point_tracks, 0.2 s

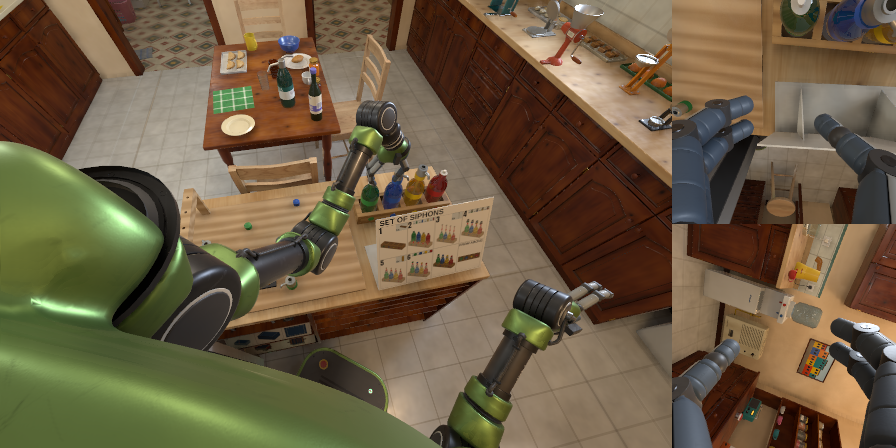R 605 196 624, 94 -8 34, 12 -82 -55, 80, tips 0 -49 146, 12 48 147, -12 48 147. L 152 -143 815, -6 53 85, 99 -11 13, 53, tips 0 36 146, 12 -34 146, -12 -34 146. Base. Camera 964, 0 -53 -85
0: (553.6, 314.3, 0.584)
1: (573.1, 317.1, 0.652)
2: (600.5, 290.1, 0.597)
3: (0.000, -0.049, 0.146)
4: (0.012, 0.048, 0.147)
5: (-0.012, 0.048, 0.147)
10: (392.9, 148.2, 0.713)
11: (394.5, 176.7, 0.820)
12: (372.2, 178.6, 0.810)
13: (0.000, 0.036, 0.146)
14: (0.012, -0.034, 0.146)
15: (-0.012, -0.034, 0.146)
base: (0.000, 0.000, 0.000)

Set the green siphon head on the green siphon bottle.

0: (553.6, 314.3, 0.584)
1: (573.2, 317.0, 0.651)
2: (600.5, 290.0, 0.596)
3: (0.000, -0.048, 0.146)
4: (0.012, 0.049, 0.147)
5: (-0.012, 0.049, 0.147)
10: (376.4, 168.8, 0.712)
11: (379.9, 194.4, 0.819)
12: (357.8, 198.0, 0.806)
14: (0.012, -0.035, 0.147)
15: (-0.012, -0.035, 0.147)
